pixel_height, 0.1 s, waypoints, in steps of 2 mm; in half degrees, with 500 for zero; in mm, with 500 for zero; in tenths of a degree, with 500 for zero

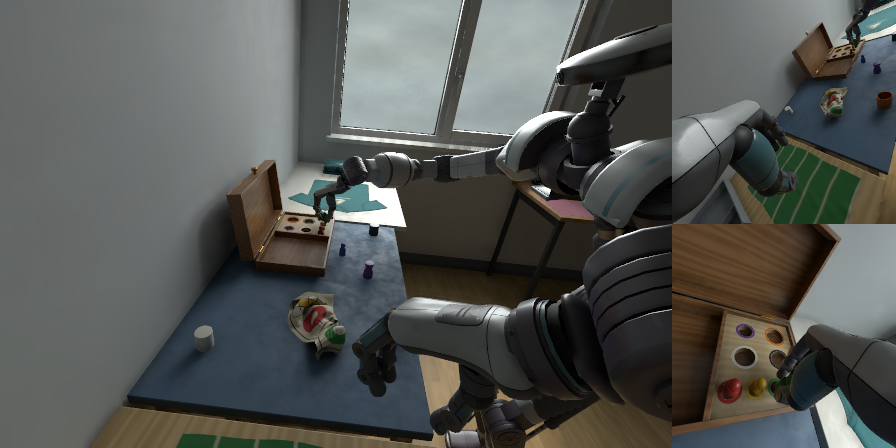R -9 559 1192, 0 100 -1, -82 0 57, 15, tips 21 39 154, 30 73 155, 6 76 155. L 110 320 230, -7 100 5, 77 8 -64, 50, tips 21 -23 153, 30 -93 154, 6 -93 154. Base. Camera 1401, 3 44 90, 100 -7 0

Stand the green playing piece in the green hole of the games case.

R322218417500500500485t500506499i500495499m500497499 L411393541500500500499t500500500i500500500m500499499 B501499500
